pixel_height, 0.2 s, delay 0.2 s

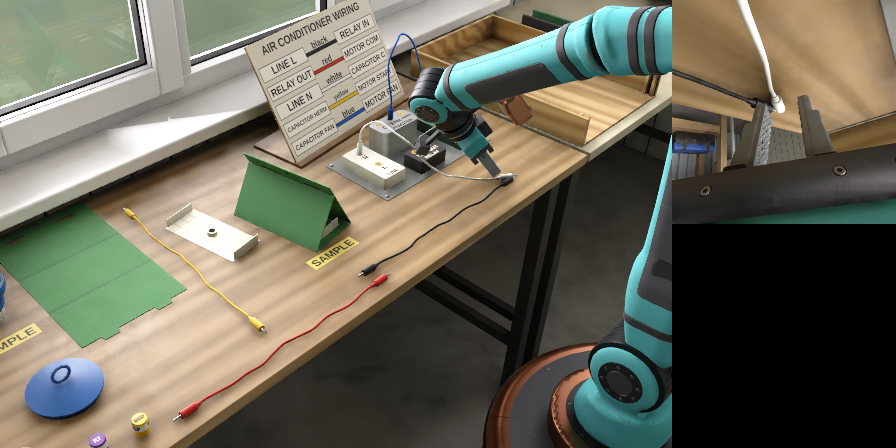R 315 850 1330, 58 80 17, -28 0 96, 27. Base. Camera 885, 0 60 80, 100 0 0

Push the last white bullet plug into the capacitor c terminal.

R491172017503500488500 B500500500
